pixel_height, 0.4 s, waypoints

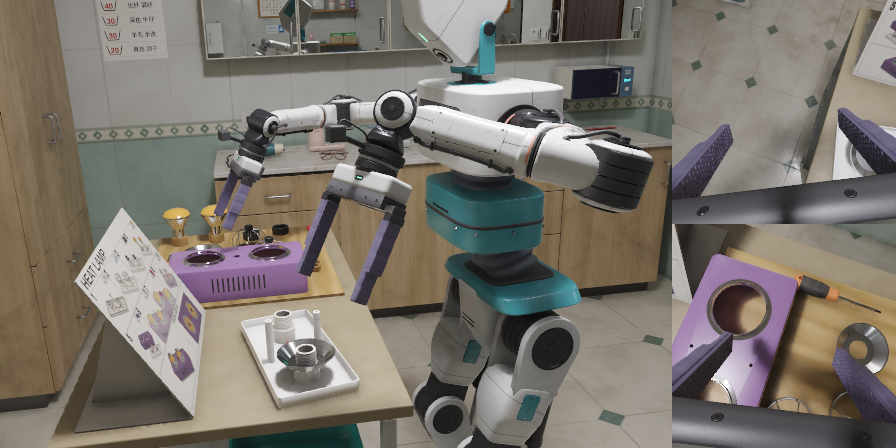R -303 460 1545, -44 88 -16, -33 1 94, 122. L -20 356 854, -41 87 -29, -58 0 82, 128. Base. Camera 625, -1 30 95, 100 4 0

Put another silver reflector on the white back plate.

R212228095501532500500 L331279269 B500500500
